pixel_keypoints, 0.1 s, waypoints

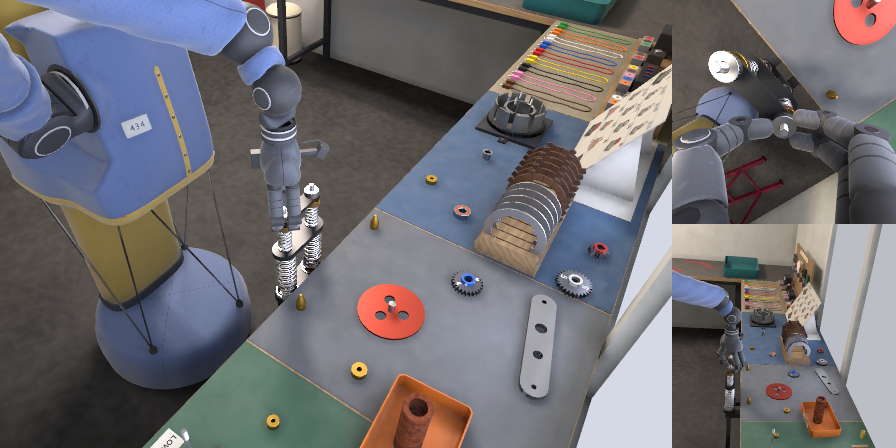R -101 -15 952, -3 73 68, 18 67 -72, 20, tips 0 -24 159, 15 19 160, -15 18 160. Base. Camera 782, 3 -73 -68

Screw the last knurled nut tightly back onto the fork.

R444411500451481493443492507t500505497i500495498m500496498 B500500500
